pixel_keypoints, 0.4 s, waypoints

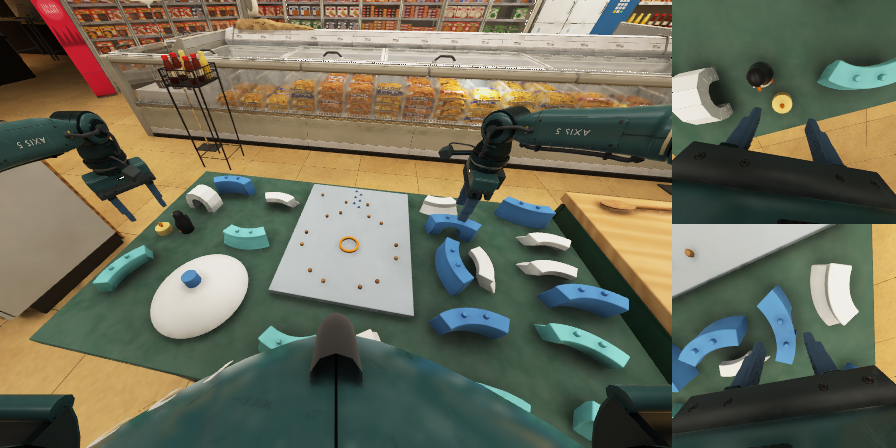R 324 -41 574, 1 70 71, 31 -68 67, 54. L -494 -39 583, 0 70 72, -65 54 -53, 62. Base. Head 0 46. Camera 481, 0 -70 -72

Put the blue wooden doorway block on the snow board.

R646413499626489499624462499 L299453596
